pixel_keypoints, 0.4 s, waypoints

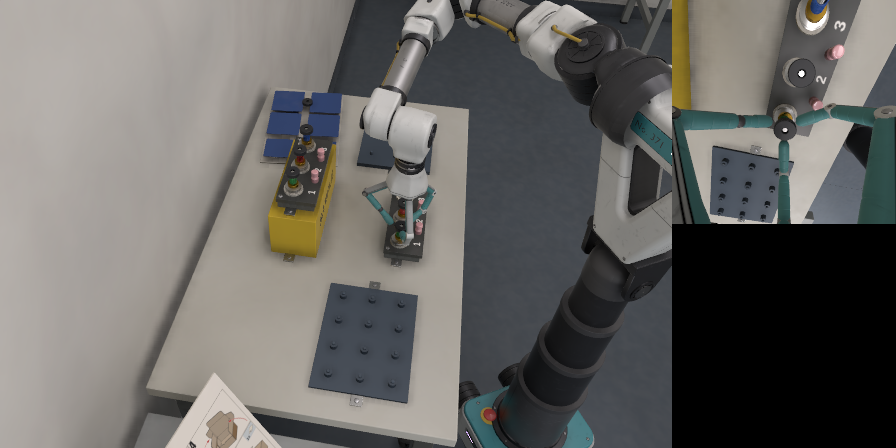R 142 22 1348, -2 68 74, 90 33 -28, 36, tips 0 -24 167, 21 12 167, -21 12 168. Base. Camera 1063, 2 -67 -74

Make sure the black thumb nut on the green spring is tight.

R568457500554509499571518501t500507500i493497500m508496499 B500500500
